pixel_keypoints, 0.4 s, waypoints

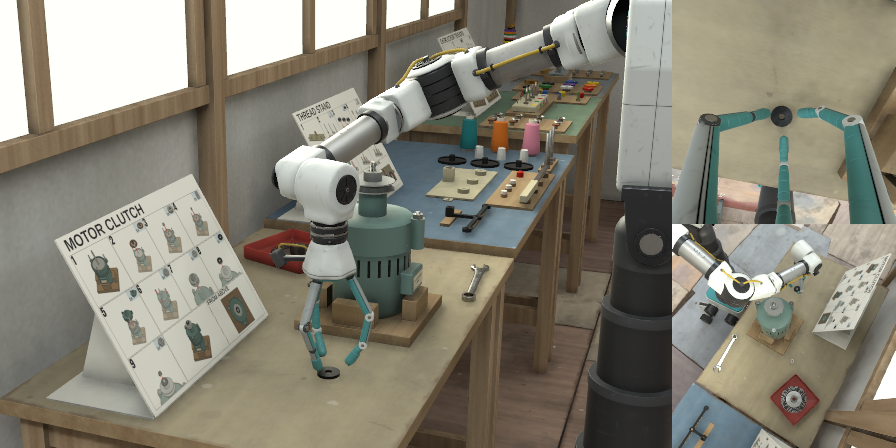R -10 218 1557, 0 95 30, 59 -24 77, 48, tips 0 -30 199, 26 15 200, -26 15 200. Base. Camera 696, 1 -96 -29

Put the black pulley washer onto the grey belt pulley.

R493599500479713498505690501t500500500i500500500m500500500 B500500500
